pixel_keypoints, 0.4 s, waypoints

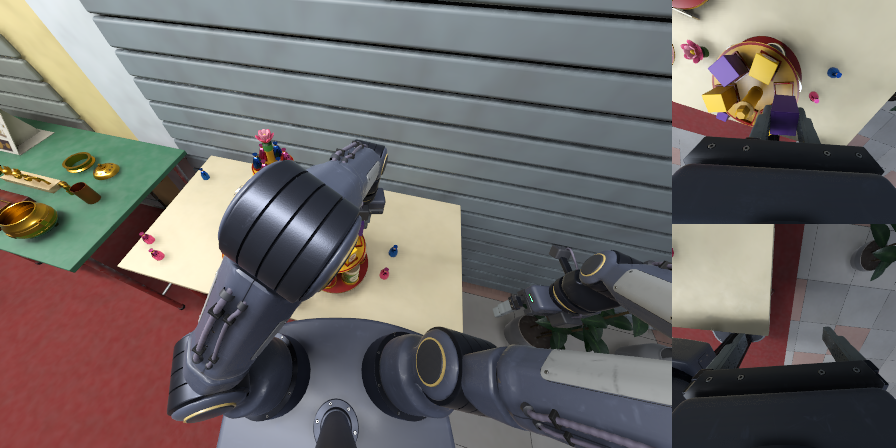R 438 208 550, 0 56 83, 100 6 -4, 110. L 58 0 652, 0 56 83, 100 -2 2, 33. Base. Head 0 56. Camera 794, 0 -56 -83

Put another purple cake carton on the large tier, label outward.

R728609500 L523474575527510566511514562 B500500500 E500500
